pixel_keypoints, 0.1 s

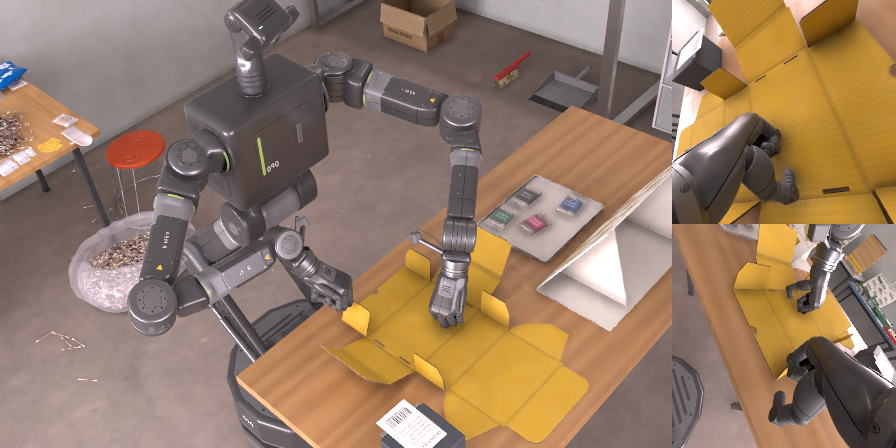R 2 185 1809, 5 74 67, 98 9 -18, 10, tips 16 18 106, 20 42 63, 6 43 74, -10 40 66, -21 39 60. L 254 211 1812, 26 55 79, 44 -80 41, 12, tips 16 -16 107, 21 -42 63, 7 -43 74, -10 -40 66, -21 -39 60. Base. Camera 1381, -11 -74 -66

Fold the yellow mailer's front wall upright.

R505562506504615507513618506t500499500i501500500m500500500r500500501l500500499 L601595492611628492607641494t501499500i500501501m500500500r499500500l501500499 B500500500
